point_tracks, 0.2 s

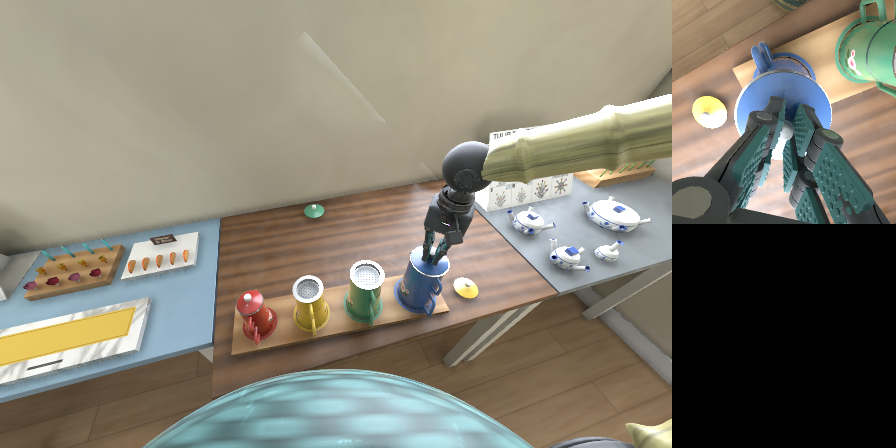R 232 66 601, 0 71 71, -88 -34 34, 11. Base. Camera 1488, 0 -70 -71
0: (448.2, 213.7, 0.516)
1: (439.0, 253.0, 0.596)
2: (425.9, 248.1, 0.607)
base: (0.000, 0.000, 0.000)

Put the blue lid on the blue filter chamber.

0: (447.8, 214.1, 0.517)
1: (442.3, 254.7, 0.594)
2: (422.0, 247.1, 0.611)
